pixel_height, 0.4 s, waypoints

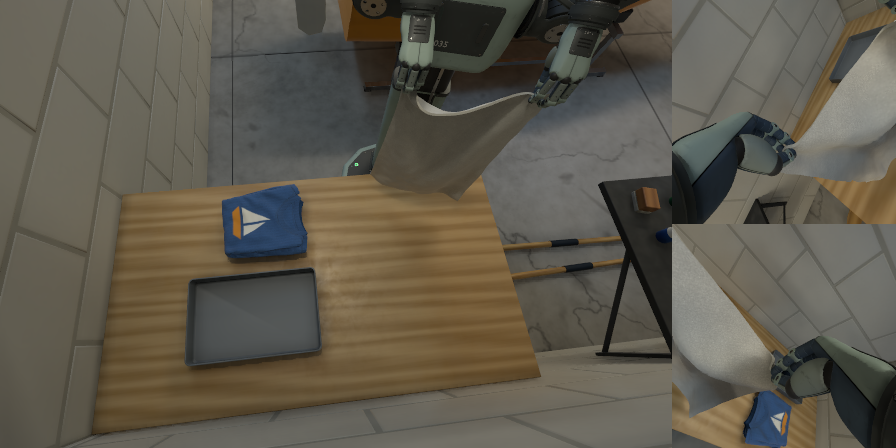R 158 479 465, 0 100 0, -6 0 -100, 0, tips 13 38 102, 18 43 104, 3 47 105, -10 42 102. L 382 463 430, 0 100 0, 25 0 97, 0, tips 12 -38 102, 18 -49 104, 3 -50 104, -11 -47 102. Base. Camera 982, 3 94 35, 100 -3 0

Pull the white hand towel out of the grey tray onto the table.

R403102464t502509496i499495498m501496498r500500500 L530113484t502492497i499507497m500501500r500500500 B500500500
